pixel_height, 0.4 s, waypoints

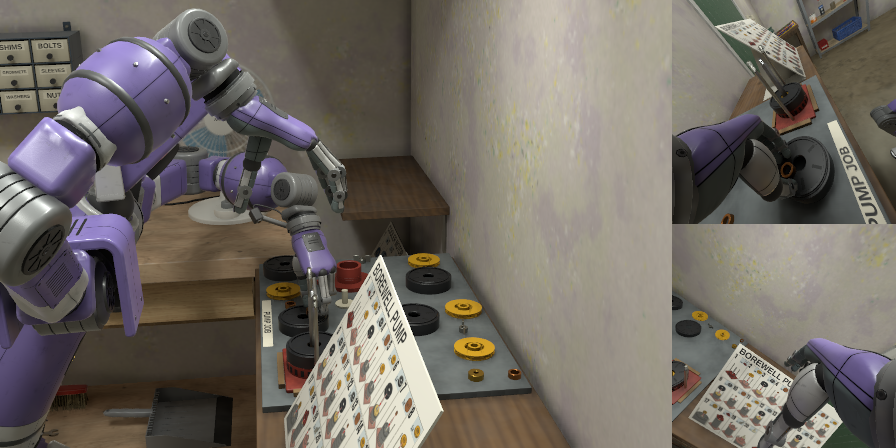R -67 314 989, 0 100 0, 99 0 10, 96, tips 15 -12 123, 21 106 124, 4 106 125, -13 107 122. L -62 658 1425, 0 100 0, -41 0 91, 31, tips 14 -24 124, 24 -70 125, 6 -70 125, -10 -40 66. Base. Camera 707, -1 33 94, 100 3 0

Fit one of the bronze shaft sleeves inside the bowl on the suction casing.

R287199394 L311305049500500501471t501488499i500506500m500506500r500500499 B500501500
